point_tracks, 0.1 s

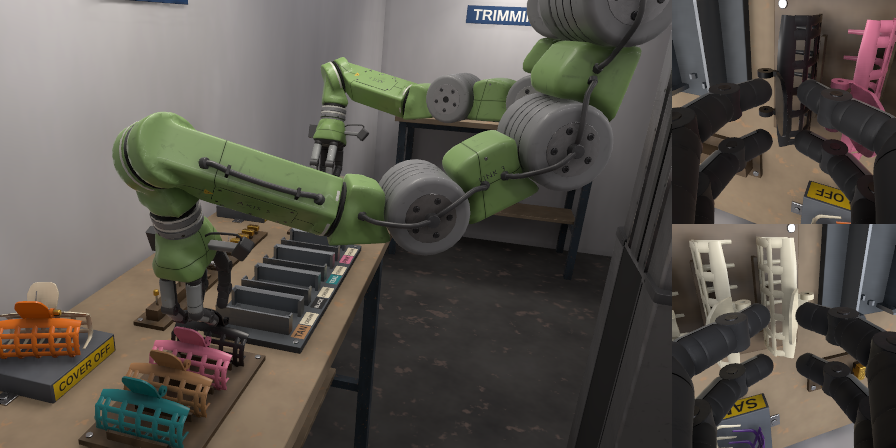R -27 -97 1293, -13 99 2, -23 -1 -97, 15, tips 18 -16 147, 18 15 146, -18 16 147, -18 -16 147. L -183 115 761, 5 77 64, -26 63 -73, 15, tips 18 15 147, 18 -15 147, -18 -15 147, -18 15 147. Base. Camera 1333, 4 -94 -35
0: (330.0, 131.6, 1.291)
1: (325.3, 182.6, 1.310)
2: (321.6, 181.4, 1.277)
3: (0.018, -0.016, 0.147)
4: (0.018, 0.015, 0.146)
5: (-0.018, 0.016, 0.147)
6: (-0.018, -0.016, 0.147)
10: (184.3, 241.5, 0.684)
11: (198.1, 315.0, 0.748)
12: (208.9, 296.5, 0.773)
13: (0.018, 0.015, 0.147)
14: (0.018, -0.015, 0.147)
15: (-0.018, -0.015, 0.147)
16: (-0.018, 0.015, 0.147)
base: (0.000, 0.000, 0.000)

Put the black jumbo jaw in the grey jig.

0: (330.0, 131.6, 1.291)
1: (325.3, 182.6, 1.310)
2: (321.7, 181.3, 1.276)
4: (0.018, 0.016, 0.147)
5: (-0.018, 0.015, 0.147)
6: (-0.018, -0.015, 0.147)
10: (187.2, 246.7, 0.691)
11: (200.6, 318.9, 0.755)
12: (211.1, 300.6, 0.781)
14: (0.018, -0.015, 0.146)
15: (-0.018, -0.015, 0.146)
16: (-0.018, 0.015, 0.146)
